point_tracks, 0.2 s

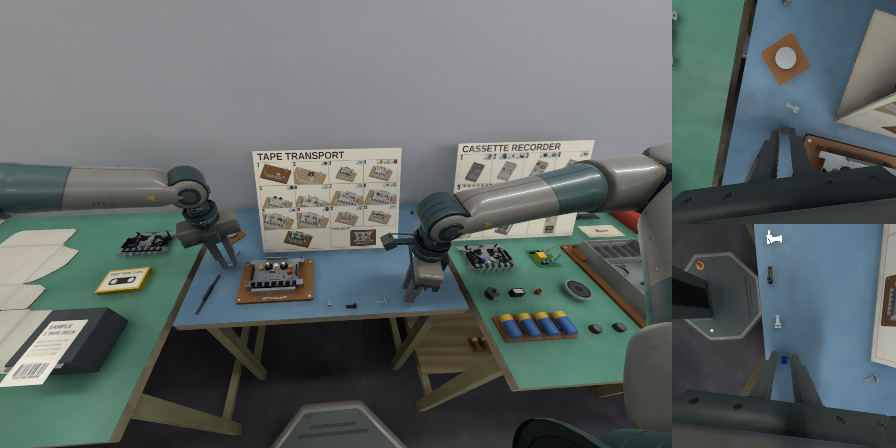R 186 173 572, 0 72 70, 14 -69 71, 25. L -308 109 644, 0 71 70, 89 -31 32, 18. Base. Camera 556, 0 -71 -70
0: (420.1, 263.0, 0.489)
1: (408.6, 299.1, 0.556)
2: (407.0, 283.1, 0.588)
10: (212.0, 232.1, 0.560)
11: (234.8, 258.3, 0.650)
12: (221.0, 263.2, 0.638)
base: (0.000, 0.000, 0.000)

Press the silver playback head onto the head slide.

0: (420.1, 263.1, 0.489)
1: (408.6, 299.1, 0.556)
2: (407.0, 283.1, 0.588)
10: (213.0, 234.1, 0.566)
11: (235.2, 259.8, 0.656)
12: (222.2, 264.5, 0.644)
